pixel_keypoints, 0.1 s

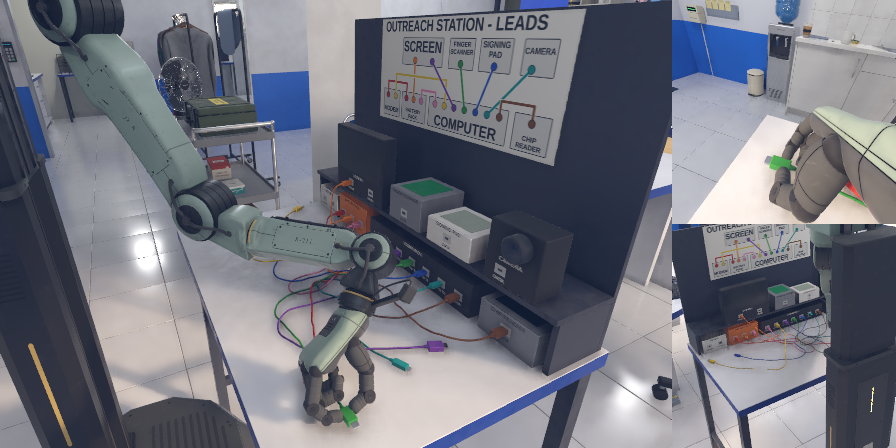R 16 302 655, 22 97 0, -89 20 -41, 3, tips 23 39 128, 25 71 130, 8 52 86, -14 48 76. Camera 566, -1 -91 -42

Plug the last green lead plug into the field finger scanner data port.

R496648522521752523511760524t502518491i503482489m500500496r500500497
